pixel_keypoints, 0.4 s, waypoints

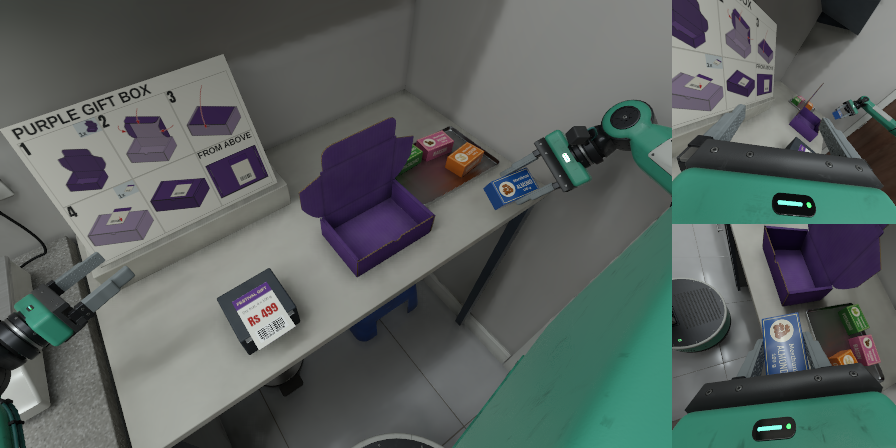R 372 -78 758, -66 44 61, -38 -89 23, 55. L -367 71 587, 54 -63 55, 78 13 -62, 110. Base. Camera 1616, -4 -61 -79

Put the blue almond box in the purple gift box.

R719407481670480478651440476 L199650500290577500259552500 B500500500
